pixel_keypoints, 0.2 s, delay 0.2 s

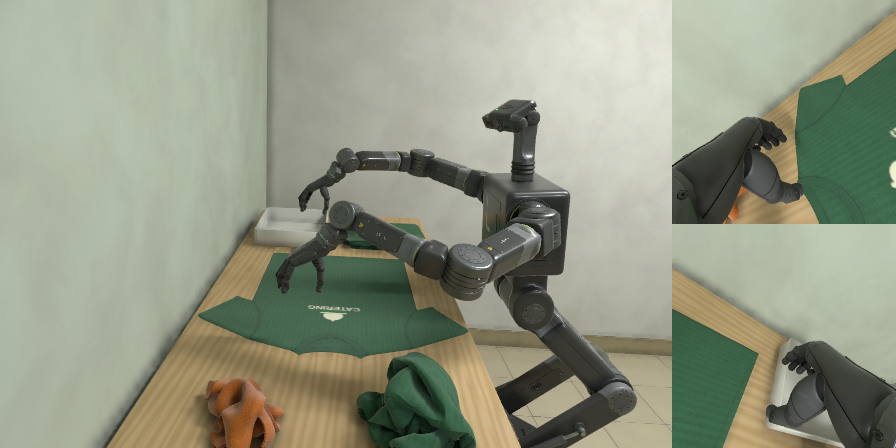R -79 -54 1875, -9 95 30, -98 -14 15, 66, tips 15 10 124, 21 93 126, 4 90 125, -12 90 122, -27 92 108. L -84 158 1271, -4 96 29, 100 5 -3, 68, tips 15 -7 125, 21 -89 126, 4 -91 125, -12 -91 121, -28 -91 108. Base. Camera 678, 5 -96 -29

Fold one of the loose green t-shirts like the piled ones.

R471463501480511502460509498t500498500i500494500m500495500r500496500l500495501 L451560510465627510435624509t500496500i500503500m500504500r500504500l500503501 B500500500
